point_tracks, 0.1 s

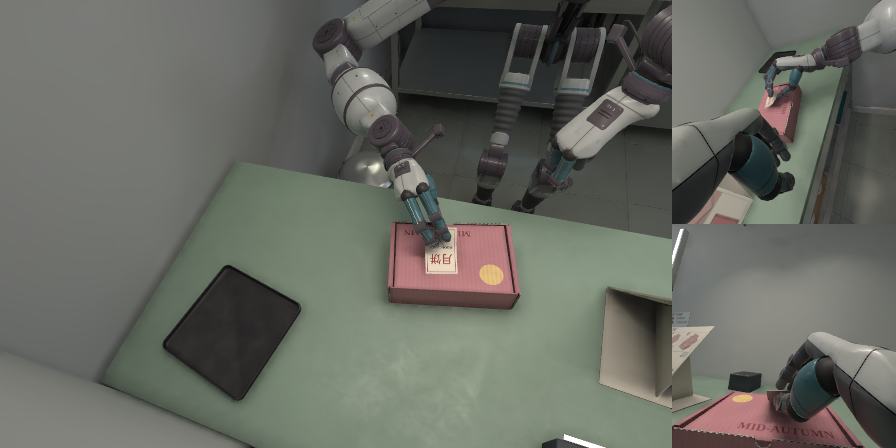R 202 18 758, 47 88 -1, -36 18 -91, 8, tips 22 43 152, 30 68 154, 6 74 154. L 442 -104 738, 27 47 84, 83 -55 4, 20, tips 21 -38 153, 30 -78 155, 6 -78 154. Base. Camera 1654, -14 -55 -82
0: (410.5, 177.4, 0.759)
1: (440.3, 230.8, 0.771)
2: (438.7, 233.7, 0.746)
3: (0.022, 0.043, 0.152)
4: (0.030, 0.068, 0.154)
5: (0.006, 0.074, 0.154)
10: (586.4, 124.7, 0.637)
11: (578.0, 162.1, 0.739)
12: (560.7, 173.7, 0.737)
13: (0.021, -0.038, 0.153)
14: (0.030, -0.078, 0.155)
15: (0.006, -0.078, 0.154)
base: (0.000, 0.000, 0.000)

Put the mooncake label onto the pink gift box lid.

0: (413.8, 175.9, 0.760)
1: (441.8, 230.2, 0.771)
2: (439.8, 233.0, 0.746)
3: (0.022, 0.044, 0.151)
10: (586.6, 124.5, 0.637)
11: (578.2, 162.0, 0.739)
12: (560.9, 173.6, 0.737)
14: (0.030, -0.079, 0.155)
